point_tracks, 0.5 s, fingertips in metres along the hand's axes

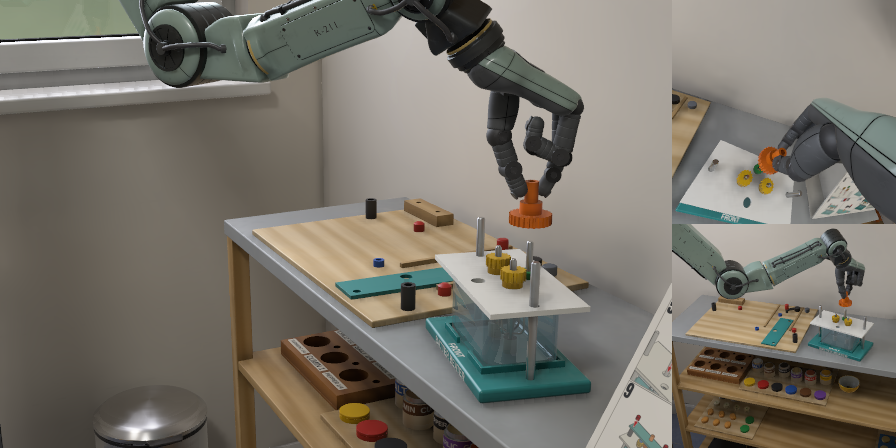R 226 -47 1091, 3 96 28, 100 -4 2, 1, tips 19 41 148, 21 70 150, 8 54 76, -14 51 67. Camera 477, -1 -96 -28
0: (534.7, 77.0, 1.057)
1: (522.5, 182.1, 1.091)
2: (541.1, 181.4, 1.091)
3 thumb: (0.019, 0.041, 0.148)
4 index: (0.021, 0.070, 0.150)
5 middle: (0.008, 0.054, 0.076)
6 ring: (-0.014, 0.051, 0.067)

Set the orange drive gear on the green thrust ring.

0: (535.7, 83.5, 1.056)
1: (524.7, 188.6, 1.089)
2: (542.1, 187.8, 1.090)
3 thumb: (0.021, 0.052, 0.145)
4 index: (0.024, 0.059, 0.146)
5 middle: (0.008, 0.054, 0.075)
